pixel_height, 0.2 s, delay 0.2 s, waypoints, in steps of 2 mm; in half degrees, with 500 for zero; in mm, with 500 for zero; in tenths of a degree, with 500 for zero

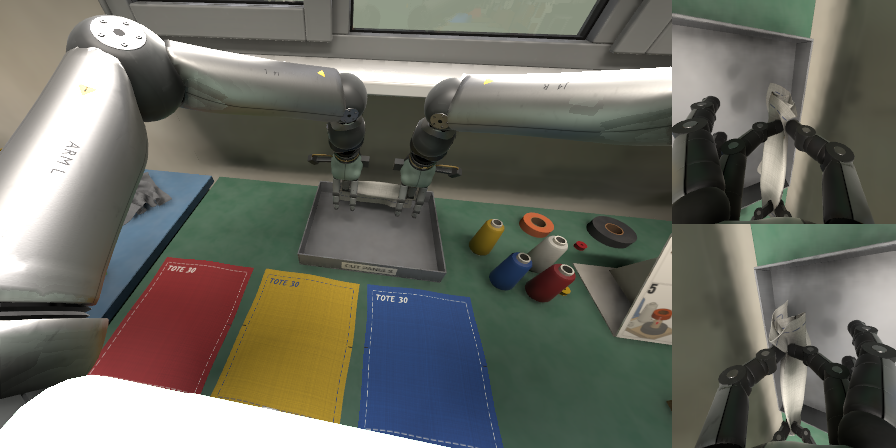R 203 449 536, 8 90 43, -15 44 -89, 0, tips 0 -7 144, 23 78 145, 0 10 145, -23 78 145. L 34 452 565, 6 90 43, 14 -44 89, 0, tips 0 11 144, 23 -78 145, 0 -7 144, -23 -77 145. Base. Camera 1373, 0 75 66, 100 0 0

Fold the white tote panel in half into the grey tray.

R408182462508500498500t500522488i500501500m500469482r500500500 L348176461508501498500t500480490i500500500m500528482r500500499 B500500500
